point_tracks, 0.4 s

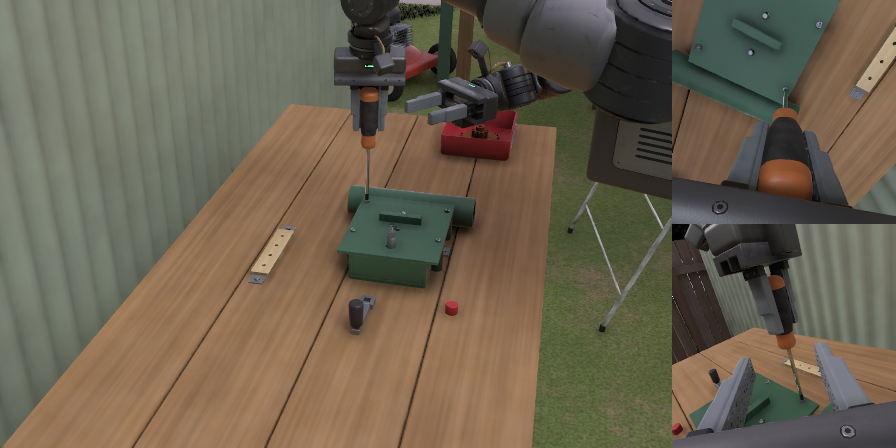R 148 -191 1411, -84 27 -47, -54 -41 74, 54. L 53 -166 1354, 0 84 54, -100 -1 2, 29. Base. Camera 721, -1 -87 -49
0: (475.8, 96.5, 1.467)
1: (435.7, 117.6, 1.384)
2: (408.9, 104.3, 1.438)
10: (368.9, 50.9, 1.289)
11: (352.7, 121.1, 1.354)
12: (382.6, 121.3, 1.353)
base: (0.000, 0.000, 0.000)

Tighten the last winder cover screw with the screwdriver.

0: (475.5, 96.4, 1.467)
1: (435.4, 117.6, 1.384)
2: (408.6, 104.4, 1.438)
10: (366.6, 52.0, 1.292)
11: (362.2, 121.3, 1.359)
12: (373.2, 123.7, 1.350)
